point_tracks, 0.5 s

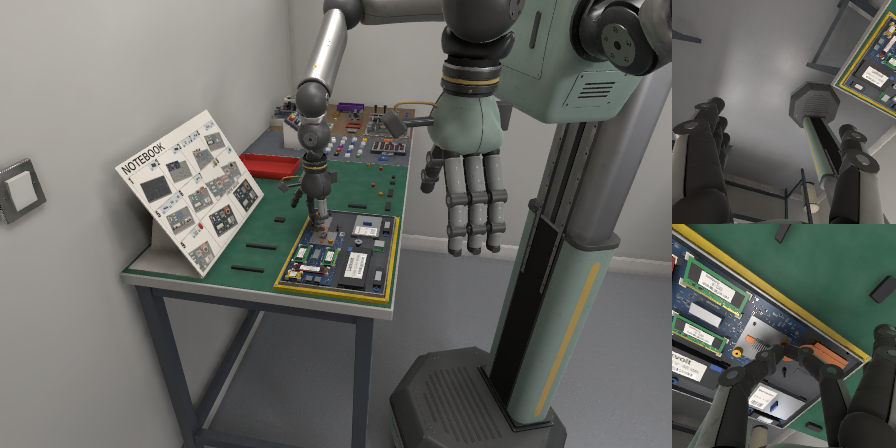R -50 -7 1097, 0 85 52, -46 -47 76, 0, tips 0 -8 145, 23 98 133, 0 6 146, -23 97 133. L 142 -20 534, 0 86 52, -17 -51 84, 126, tips 0 76 145, 23 -74 147, 0 -74 147, -23 -74 147. Base. Camera 620, 0 -85 -52
0: (314.4, 178.0, 1.034)
1: (317.2, 221.9, 1.089)
2: (313.9, 218.4, 1.104)
3: (0.000, -0.008, 0.145)
4: (0.023, 0.098, 0.133)
5: (0.000, 0.006, 0.146)
6: (-0.023, 0.097, 0.133)
10: (463.2, 113.2, 0.472)
11: (427.4, 182.5, 0.596)
12: (474.1, 238.9, 0.473)
13: (0.000, 0.076, 0.145)
14: (0.023, -0.074, 0.147)
15: (0.000, -0.074, 0.147)
16: (-0.023, -0.074, 0.147)
base: (0.000, 0.000, 0.000)

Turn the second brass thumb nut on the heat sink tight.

0: (314.9, 183.1, 1.041)
1: (317.2, 226.6, 1.095)
2: (314.7, 222.7, 1.112)
3: (0.000, -0.004, 0.143)
4: (0.023, 0.092, 0.138)
5: (0.000, 0.001, 0.144)
6: (-0.023, 0.092, 0.137)
10: (463.9, 112.6, 0.473)
11: (428.0, 182.1, 0.596)
12: (474.9, 238.2, 0.473)
